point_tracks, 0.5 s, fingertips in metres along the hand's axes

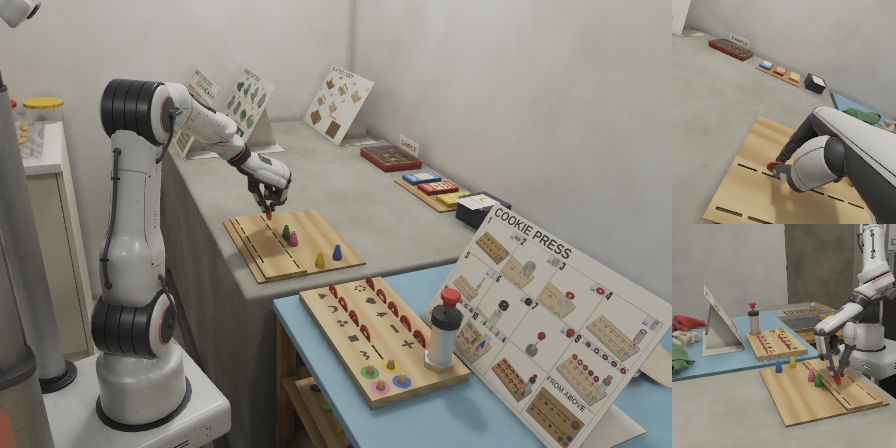R -187 -50 1496, -8 78 62, 95 -12 27, 0, tips 21 56 176, 24 75 179, 9 62 90, -14 58 81, -31 59 73. Base. Camera 1520, 6 -90 -44
0: (267.9, 168.9, 1.422)
1: (264.5, 205.7, 1.494)
2: (271.5, 204.8, 1.499)
3 thumb: (0.021, 0.056, 0.176)
4 index: (0.024, 0.075, 0.179)
5 middle: (0.009, 0.062, 0.090)
6 ring: (-0.014, 0.058, 0.081)
7 little: (-0.031, 0.059, 0.073)
base: (0.000, 0.000, 0.000)

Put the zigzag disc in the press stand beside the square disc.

0: (281.6, 161.7, 1.366)
1: (277.4, 200.2, 1.438)
2: (284.7, 199.4, 1.443)
3 thumb: (0.023, 0.066, 0.173)
4 index: (0.025, 0.065, 0.175)
5 middle: (0.009, 0.064, 0.089)
6 ring: (-0.015, 0.062, 0.079)
7 little: (-0.031, 0.060, 0.072)
